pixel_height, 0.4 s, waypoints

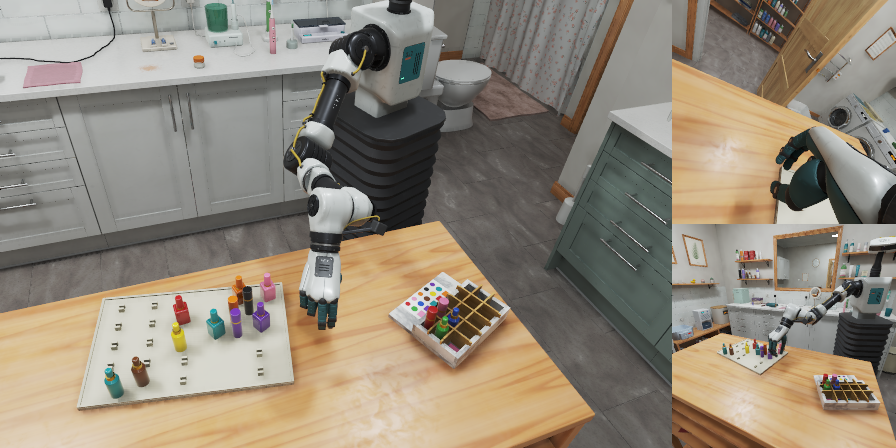R 26 788 646, 0 100 -4, -6 -4 -100, 23, tips 15 28 125, 23 66 126, 6 65 126, -10 40 66, -22 39 59. Base. Camera 923, 4 64 76, 100 -6 0

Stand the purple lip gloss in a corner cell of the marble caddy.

R327314135500500500499t500500500i500500500m500500500r500500499l500500500 B504472394
